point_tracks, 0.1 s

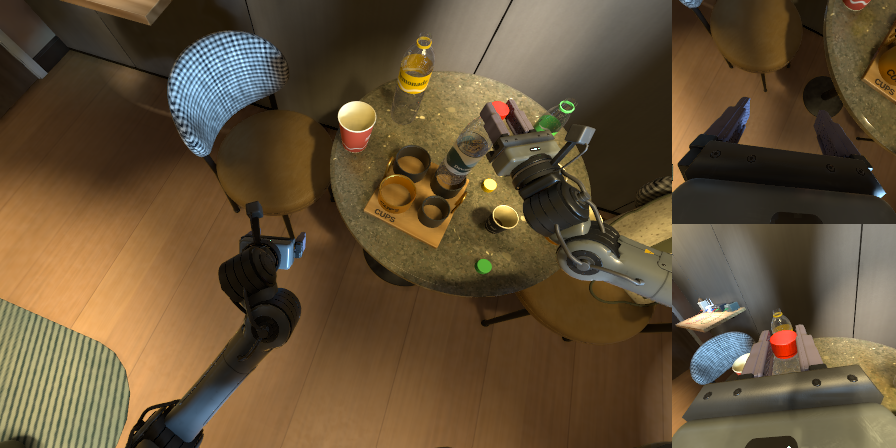R 301 -209 563, -22 -90 38, 97 -18 14, 34. L -125 29 675, 5 -23 97, 100 8 -3, 91. Base. Camera 1541, 0 -36 -93
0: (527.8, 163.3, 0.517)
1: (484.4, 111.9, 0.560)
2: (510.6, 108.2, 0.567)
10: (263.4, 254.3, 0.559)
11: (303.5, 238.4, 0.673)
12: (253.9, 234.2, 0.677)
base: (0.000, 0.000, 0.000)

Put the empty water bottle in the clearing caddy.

0: (526.1, 167.1, 0.526)
1: (489.3, 114.8, 0.567)
2: (499.4, 112.5, 0.569)
10: (263.4, 254.2, 0.559)
11: (303.5, 238.3, 0.673)
12: (253.9, 234.1, 0.677)
